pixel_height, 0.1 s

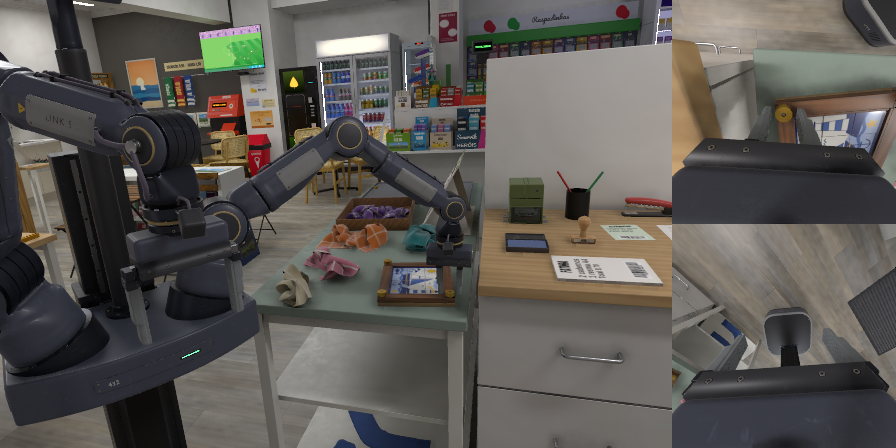R -205 270 540, 0 100 0, -81 0 -59, 110. L 256 531 1115, 0 100 0, -94 0 35, 35. Base. Camera 576, -2 28 96, 100 8 0

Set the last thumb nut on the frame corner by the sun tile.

L448286053 B500500500
